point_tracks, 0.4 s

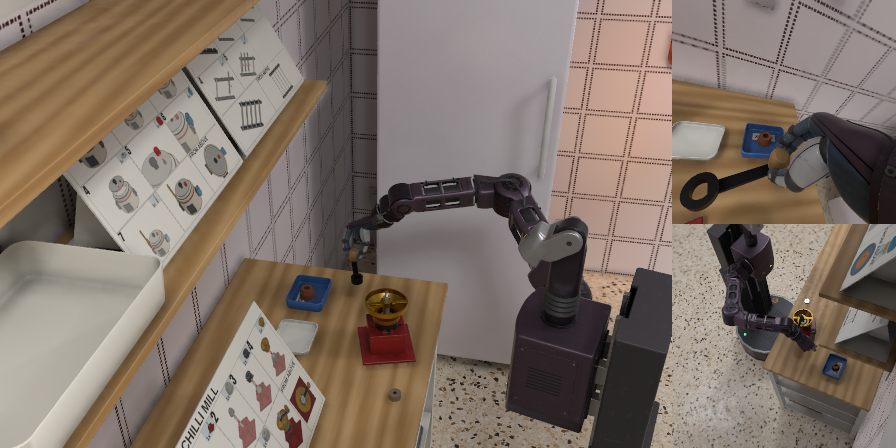R 45 76 1966, -20 94 27, -76 -32 56, 18, tips 12 21 104, 20 52 105, 5 52 105, -8 34 48, -18 34 44. Base. Camera 1281, -3 -85 -53
0: (362.1, 208.1, 1.933)
1: (358.3, 255.1, 1.955)
2: (346.7, 250.0, 1.977)
3: (0.012, 0.021, 0.104)
4: (0.020, 0.052, 0.105)
5: (0.005, 0.052, 0.105)
6: (-0.008, 0.034, 0.048)
7: (-0.018, 0.034, 0.044)
base: (0.000, 0.000, 0.000)

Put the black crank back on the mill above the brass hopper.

0: (380.5, 200.0, 1.867)
1: (374.6, 248.2, 1.889)
2: (367.1, 245.2, 1.902)
3: (0.014, 0.038, 0.099)
4: (0.018, 0.043, 0.102)
5: (0.005, 0.045, 0.102)
6: (-0.009, 0.035, 0.047)
7: (-0.018, 0.034, 0.043)
